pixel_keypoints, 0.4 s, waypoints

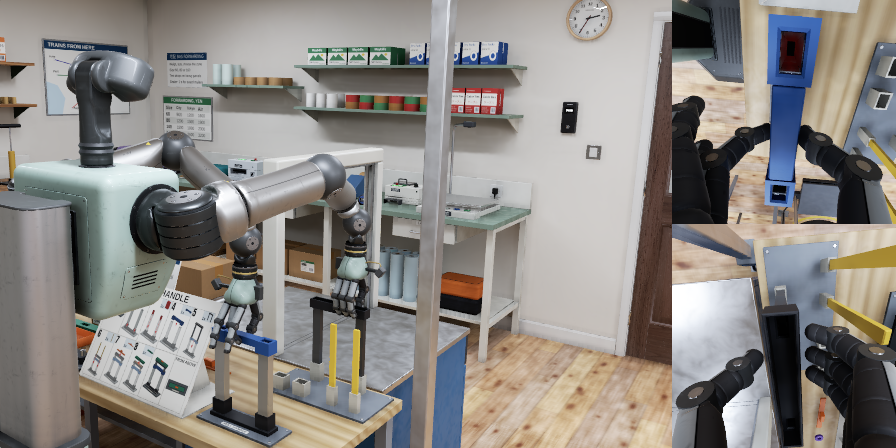R 45 226 1760, -4 98 18, -56 13 -82, 39, tips 0 -29 145, 23 28 147, 0 28 147, -23 28 147. L -221 269 1569, -4 99 16, 56 -11 82, 18, tips 0 19 144, 23 -79 145, 0 -16 146, -23 -78 145. Base. Camera 814, 2 -98 -20

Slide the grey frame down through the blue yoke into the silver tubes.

R518558499520620496511627502t500506500i500491500m500493500r500492500 L408593500414663502401670498t500501500i500500500m500499500r500500500 B500500500
